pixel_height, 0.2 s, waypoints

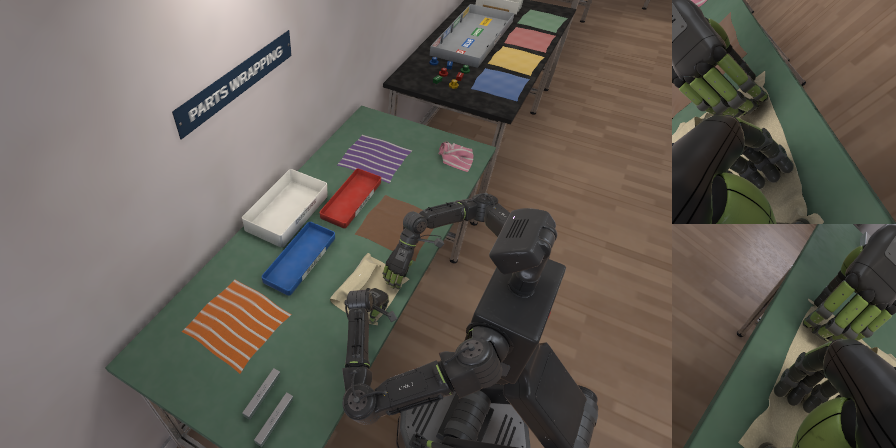R 213 1392 1032, 0 100 1, -52 1 -85, 41, tips 15 18 124, 21 75 125, 5 75 125, -13 76 122, -28 77 109. L 122 1392 890, 0 100 -1, -53 0 -85, 41, tips 15 -19 125, 21 -75 125, 4 -75 125, -13 -75 122, -27 -78 109. Base. Camera 1407, -1 73 69, 100 1 0

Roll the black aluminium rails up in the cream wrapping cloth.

R400280012500500500491t500504500i500495500m499495500r500495500l500494500 L377314011500500500490t500495500i500504500m500505500r500505500l500505500 B500500500
